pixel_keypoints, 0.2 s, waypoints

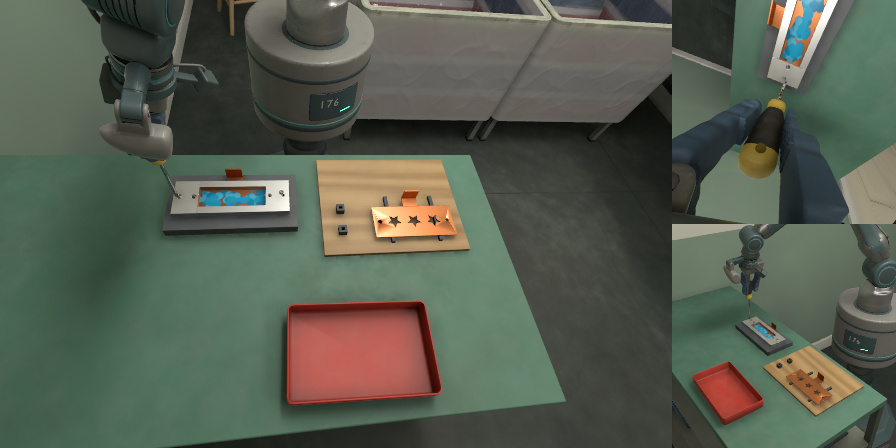R -278 -112 524, -36 46 81, 15 89 -44, 30. Base. Camera 604, 11 -52 -85

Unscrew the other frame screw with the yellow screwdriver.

R295308480314381487307395511 B500500500
